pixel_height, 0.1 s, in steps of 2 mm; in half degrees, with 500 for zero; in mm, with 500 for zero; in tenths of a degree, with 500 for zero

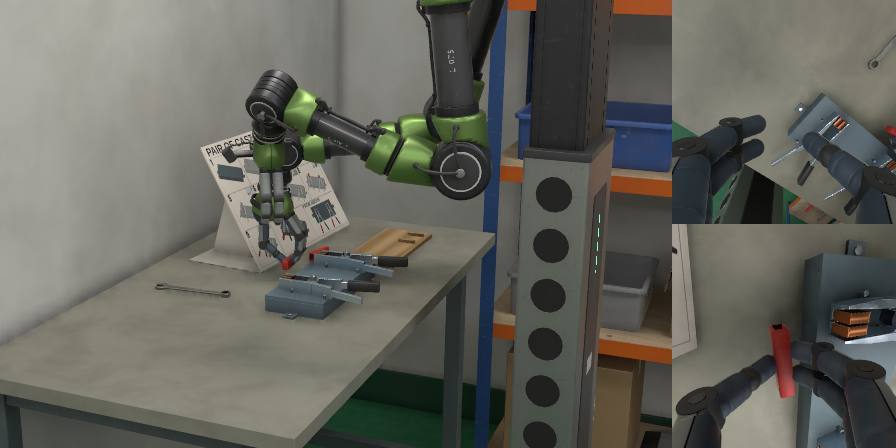R -99 697 2154, 30 95 -9, 91 -32 -27, 9, tips 0 -14 144, 12 12 146, -12 12 146. L -121 525 1879, 0 100 0, -17 0 98, 32, tips 0 25 145, 12 -24 147, -12 -24 147. Base. Camera 1549, 0 28 96, 100 0 0

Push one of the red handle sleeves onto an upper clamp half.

R288253428500504500491t500518491i500485494m500485494 L269212512500500500501t500500500i500500500m500500501 B500500500
